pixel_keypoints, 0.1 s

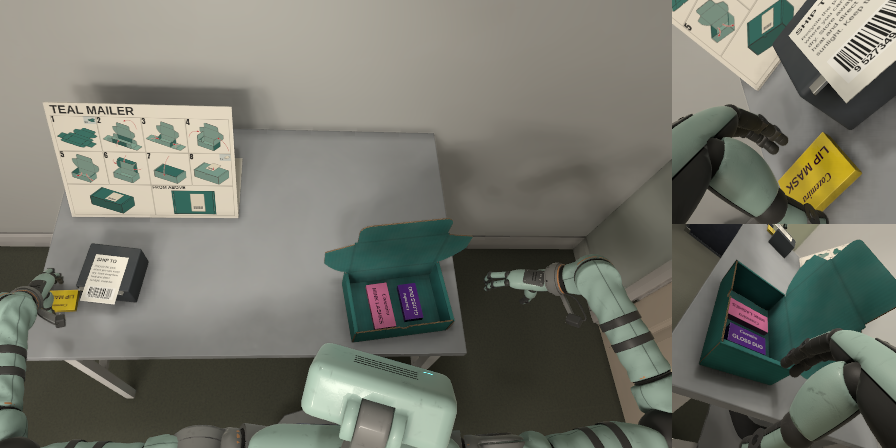R 373 153 1125, -15 45 88, -92 -39 4, 70, tips 12 -2 104, 17 81 105, 3 81 105. L -642 167 1172, -16 46 87, 7 89 -46, 67, tips 13 1 105, 17 -79 105, 3 -79 105. Base. Camera 1974, 7 -47 -88

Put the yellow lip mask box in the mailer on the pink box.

R694573500685613500649591500t500500500i500500500m500500500 L206584517220642514228583516t500500500i500500500m500500500 B500500500
